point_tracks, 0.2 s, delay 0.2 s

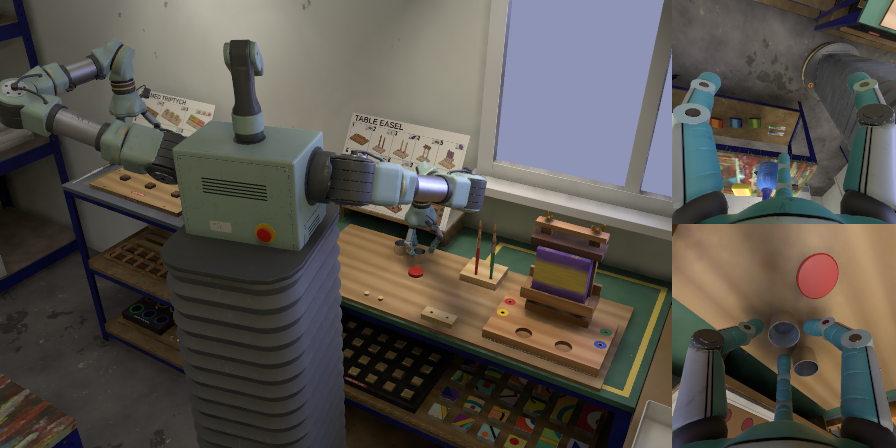R 253 71 1998, 3 86 51, -98 -9 20, 52, tips 0 -34 147, 29 17 146, -29 17 147. L -542 -215 1778, 3 87 50, 98 -11 13, 142, tips 0 82 147, 71 -41 147, -71 -41 147. Base. Camera 1131, -3 -86 -50
0: (420.0, 212.1, 1.937)
1: (430.3, 247.7, 1.991)
2: (406.7, 245.4, 2.005)
3: (0.000, -0.034, 0.147)
4: (0.029, 0.017, 0.146)
5: (-0.029, 0.017, 0.147)
10: (125.6, 100.9, 1.718)
11: (164.7, 140.6, 1.789)
12: (103.2, 146.5, 1.768)
13: (0.000, 0.082, 0.147)
14: (0.071, -0.041, 0.147)
15: (-0.071, -0.041, 0.147)
base: (0.000, 0.000, 0.000)

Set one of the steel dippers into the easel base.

0: (419.8, 216.9, 1.944)
1: (430.2, 252.2, 1.998)
2: (406.5, 249.9, 2.012)
3: (0.000, -0.035, 0.147)
4: (0.029, 0.017, 0.147)
